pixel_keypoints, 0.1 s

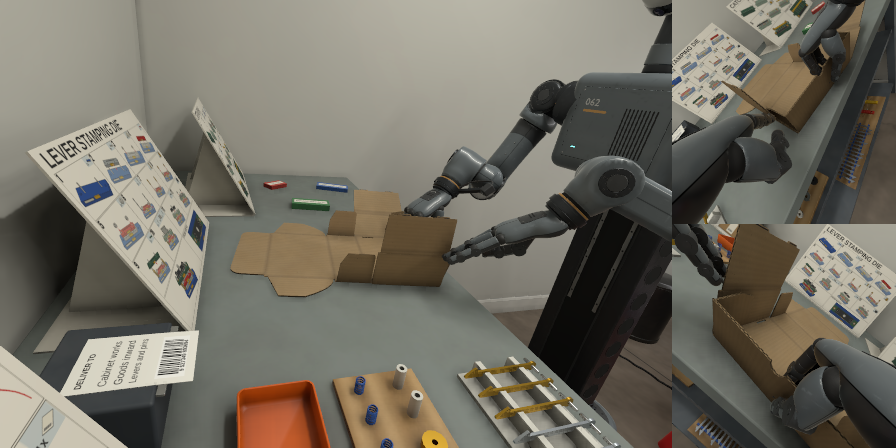R 204 49 837, -10 95 29, -91 3 -42, 0, tips 18 37 123, 24 53 125, 6 49 123, -12 44 120. L 312 91 642, -7 93 36, 96 16 -23, 48, tips 37 -81 91, 33 -138 102, 6 -153 102, -22 -147 94. Base. Camera 369, 11 -92 -38

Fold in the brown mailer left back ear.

R591464505586534507579535507t503529486i499481491m500493496r500499500 L685481504689576504648565505t500500500i501496495m500500499r500499499 B500500500
